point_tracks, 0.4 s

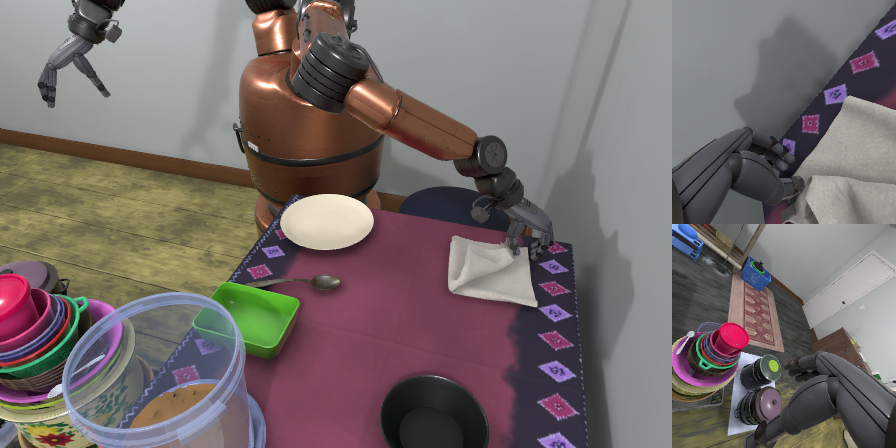R -504 -248 924, 2 80 60, -90 28 -34, 81, tips 13 -10 103, 18 89 104, 3 90 105, -11 90 102. L 362 53 900, 7 80 60, -95 -12 27, 18, tips 12 -24 104, 18 -55 106, 4 -55 105, -10 -55 102. Camera 617, -2 -80 -60
0: (54.3, 32.3, 0.852)
1: (104.8, 91.5, 0.941)
2: (49.0, 101.0, 0.907)
3: (0.013, -0.010, 0.103)
4: (0.018, 0.089, 0.104)
5: (0.003, 0.090, 0.105)
6: (-0.011, 0.090, 0.102)
10: (536.6, 198.4, 0.829)
11: (514.3, 249.4, 0.905)
12: (535.6, 252.1, 0.895)
13: (0.012, -0.024, 0.104)
14: (0.018, -0.055, 0.106)
15: (0.004, -0.055, 0.105)
16: (-0.010, -0.055, 0.102)

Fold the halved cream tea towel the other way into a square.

0: (54.3, 32.4, 0.852)
1: (104.8, 91.6, 0.941)
2: (49.1, 101.1, 0.907)
10: (522.3, 177.1, 0.794)
11: (500.4, 232.0, 0.870)
12: (522.6, 234.7, 0.860)
